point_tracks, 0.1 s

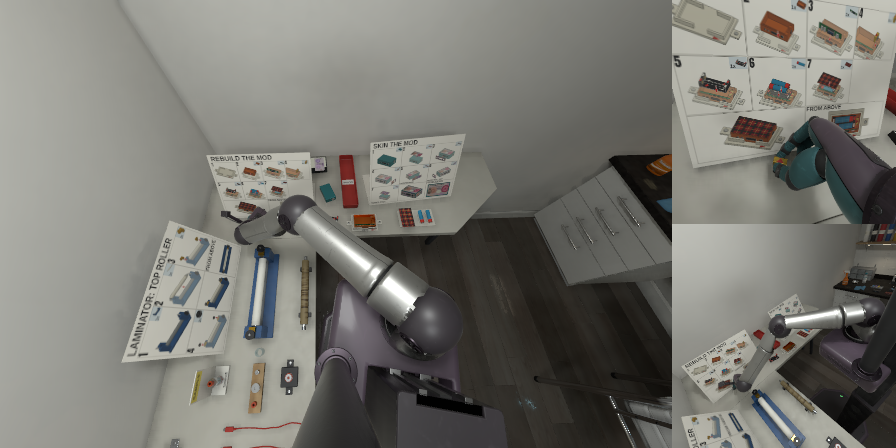R -371 -24 1023, -44 18 88, 47 -79 39, 0, tips 15 35 124, 17 55 126, 7 45 63, -10 43 56, -22 42 51. Base. Camera 1773, 0 -45 -89
0: (257.2, 211.8, 0.917)
1: (252.3, 219.4, 1.019)
2: (255.0, 216.0, 1.027)
3: (0.015, 0.035, 0.124)
4: (0.017, 0.055, 0.126)
5: (0.007, 0.045, 0.063)
6: (-0.010, 0.043, 0.056)
7: (-0.022, 0.042, 0.051)
base: (0.000, 0.000, 0.000)

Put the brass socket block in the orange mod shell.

0: (258.2, 211.5, 0.915)
1: (253.3, 219.1, 1.016)
2: (255.9, 215.7, 1.024)
3: (0.017, 0.045, 0.121)
4: (0.019, 0.043, 0.122)
5: (0.007, 0.045, 0.062)
